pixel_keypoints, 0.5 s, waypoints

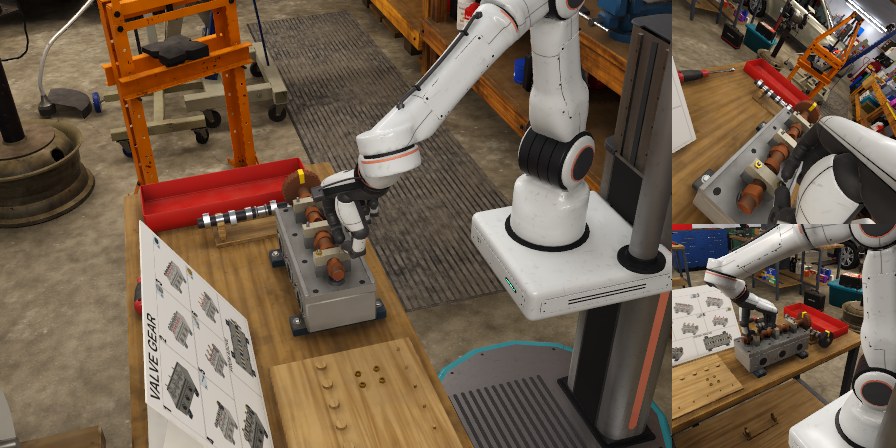R 18 42 1371, 4 83 55, -39 -49 77, 2, tips 24 50 155, 25 84 157, 9 62 105, -14 57 93, -30 56 85. Base. Camera 958, -5 -83 -56

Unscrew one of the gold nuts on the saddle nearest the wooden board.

R505452499505539502511533497t500500500i500500500m500499500r500500500l500500499 B500500500
